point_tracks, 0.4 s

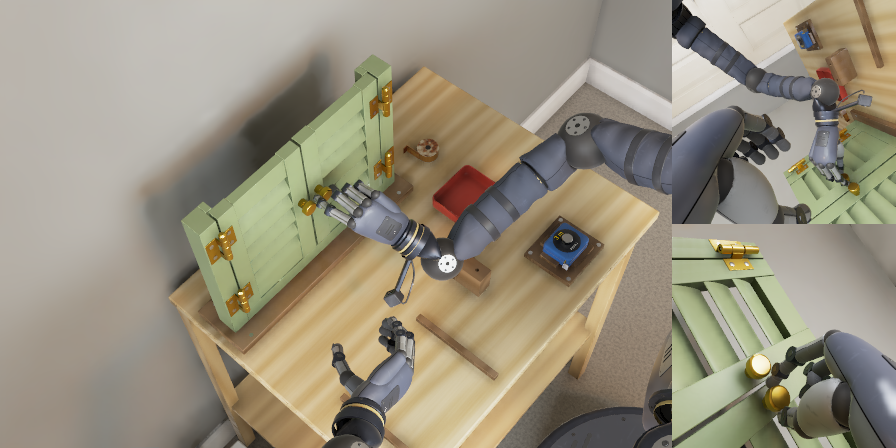R -13 -48 1538, -73 -54 41, -40 -13 -91, 1, tips 2 37 124, 28 60 125, 6 45 69, -10 42 62, -22 41 55. L 38 170 1280, -37 -57 73, -93 20 -31, 55, tips 15 -11 124, 21 -82 125, 4 -82 125, -13 -83 121, -28 -84 109. Base. Camera 1481, -7 -54 -84
0: (381.2, 233.7, 1.489)
1: (329.9, 195.6, 1.547)
2: (324.9, 193.6, 1.528)
3: (0.002, 0.037, 0.124)
4: (0.028, 0.060, 0.125)
5: (0.006, 0.045, 0.069)
6: (-0.010, 0.042, 0.062)
7: (-0.022, 0.041, 0.055)
10: (397.7, 405.6, 1.192)
11: (336.8, 350.8, 1.269)
12: (386.3, 337.6, 1.292)
13: (0.015, -0.011, 0.124)
14: (0.021, -0.082, 0.125)
15: (0.004, -0.082, 0.125)
16: (-0.013, -0.083, 0.121)
17: (-0.028, -0.084, 0.109)
base: (0.000, 0.000, 0.000)

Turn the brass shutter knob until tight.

0: (381.1, 233.5, 1.489)
1: (329.8, 195.4, 1.547)
2: (324.9, 193.4, 1.529)
3: (0.016, 0.046, 0.121)
4: (0.021, 0.050, 0.121)
5: (0.006, 0.045, 0.068)
10: (397.7, 405.4, 1.192)
11: (336.8, 350.6, 1.269)
12: (386.4, 337.5, 1.292)
14: (0.021, -0.081, 0.125)
17: (-0.028, -0.085, 0.109)
